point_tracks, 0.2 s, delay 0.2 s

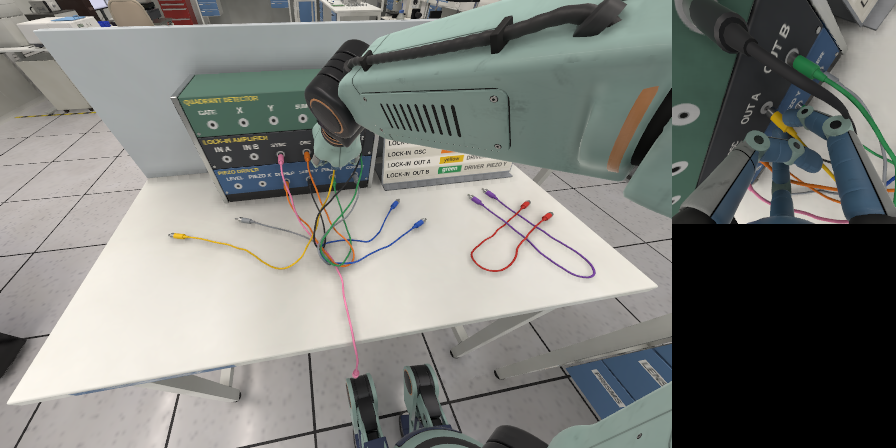R -5 -153 510, -7 -1 100, 8 100 1, 18, tips 0 29 108, 11 1 143, -12 2 143. Base. Head -9 49. Camera 1276, 0 -66 -75
0: (336.9, 135.4, 0.390)
1: (332.1, 147.2, 0.509)
2: (333.4, 164.0, 0.510)
3: (0.000, 0.029, 0.108)
4: (0.011, 0.001, 0.143)
5: (-0.012, 0.002, 0.143)
base: (0.000, 0.000, 0.000)
head: (-0.150, 0.851)

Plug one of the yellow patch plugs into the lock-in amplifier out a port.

0: (336.6, 135.3, 0.392)
1: (332.2, 150.3, 0.511)
2: (332.9, 160.3, 0.512)
3: (0.000, 0.029, 0.109)
4: (-0.007, -0.003, 0.133)
5: (0.006, -0.002, 0.134)
head: (-0.153, 0.851)
